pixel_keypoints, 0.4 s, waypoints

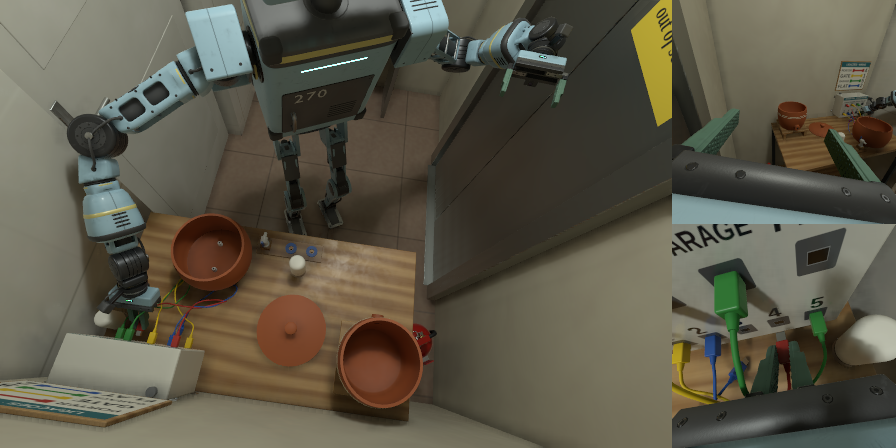R -549 280 945, -14 87 47, -99 -15 -2, 15. L 477 -317 832, -40 86 -30, -91 -33 27, 110. Base. Camera 1103, 7 -37 -93

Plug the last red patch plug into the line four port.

R297604496307654496300653496 L701256500 B500500500
